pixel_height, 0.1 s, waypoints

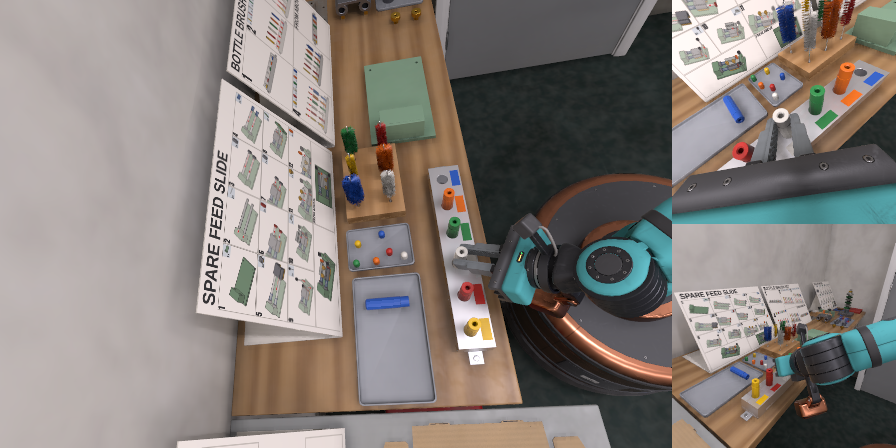R 106 654 239, -72 57 39, 47 -1 88, 19. Camera 731, -16 89 44, 98 18 0

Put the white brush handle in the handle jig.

R464257070498500500481
